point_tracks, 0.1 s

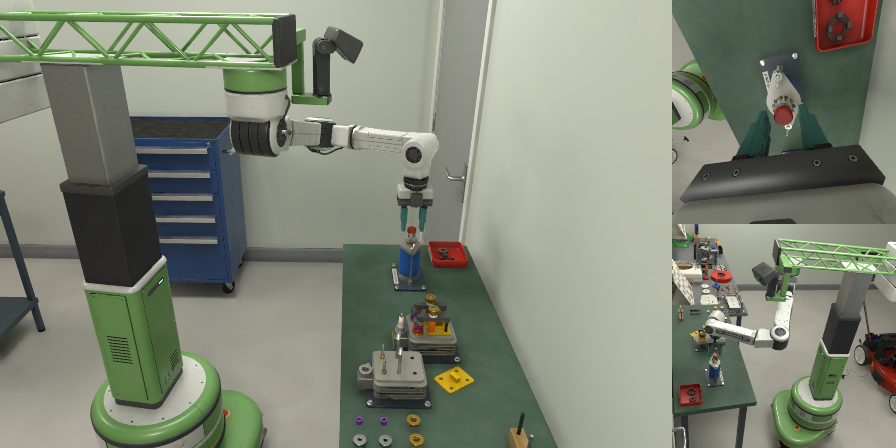R 221 6 1427, 0 90 43, 100 1 -2, 41. Base. Camera 807, 0 -90 -44
0: (414.4, 186.2, 1.375)
1: (400.8, 224.8, 1.428)
2: (421.9, 225.1, 1.427)
base: (0.000, 0.000, 0.000)

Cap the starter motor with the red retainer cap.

0: (415.2, 177.2, 1.364)
1: (401.5, 216.4, 1.416)
2: (422.7, 216.7, 1.415)
